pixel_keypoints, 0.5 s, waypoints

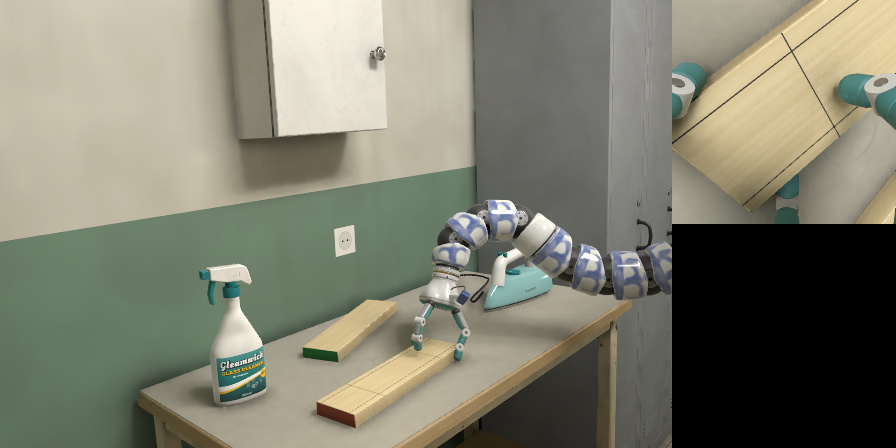R 204 269 1290, -25 95 -18, -96 -22 19, 92, tips 0 -61 147, 41 23 146, -46 30 146. Camera 517, -6 -98 -16

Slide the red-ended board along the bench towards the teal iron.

R651579573661661578620646579t500504500i500500500m504492500
